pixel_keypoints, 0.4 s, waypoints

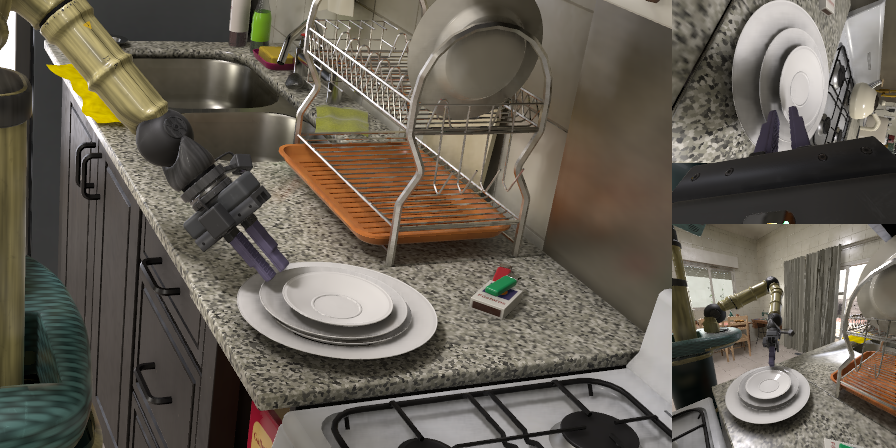R -85 57 1504, 64 77 9, 71 -54 -45, 15. Camera 719, 12 -91 -40

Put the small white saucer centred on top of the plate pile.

R356404494408516492425492492
